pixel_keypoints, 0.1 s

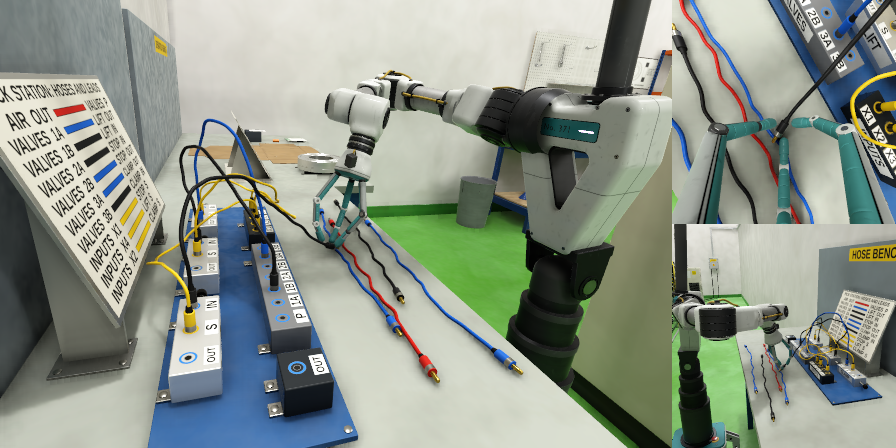R -11 34 825, -31 95 4, -75 -27 60, 28, tips 0 -20 200, 18 10 200, -17 10 199. Base. Camera 354, 6 -94 -35

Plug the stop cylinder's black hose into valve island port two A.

R510452505503533502485522506t500500500i500500500m500500500 B500500500
